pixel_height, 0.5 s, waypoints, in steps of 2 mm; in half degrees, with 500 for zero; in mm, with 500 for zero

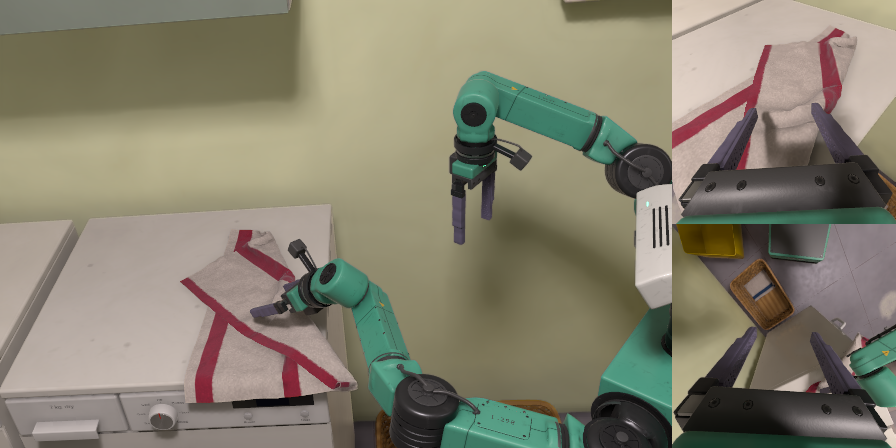R 182 746 1077, 0 100 0, -64 0 -76, 80. L -196 907 1100, -62 57 54, 65 0 76, 80. Camera 1799, -5 56 83, 100 8 0

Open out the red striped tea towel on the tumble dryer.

R473224527 L268307432504500505500
